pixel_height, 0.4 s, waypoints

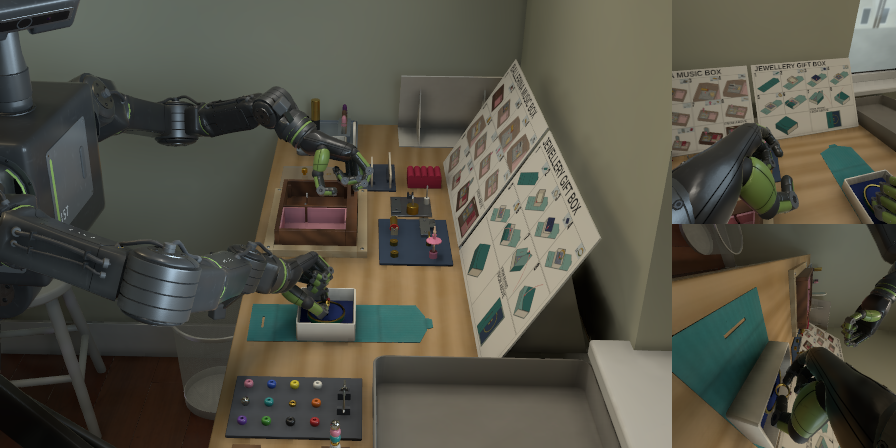R -8 864 1348, 75 66 2, 1 -4 100, 8, tips 17 30 107, 18 62 109, 6 44 67, -10 41 60, -22 40 54. L 22 747 1542, 18 80 -56, -98 16 -9, 16, tips 17 -25 106, 17 -69 107, 6 -43 74, -10 -40 66, -21 -39 59. Base. Camera 900, 0 46 89, 100 0 0

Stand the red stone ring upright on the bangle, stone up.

R329306032501500500492t500502498i500496498m500500499r500500500l500500500 L345195153500500500499t500500499i500500500m500500500r500500500l500500500 B500500500
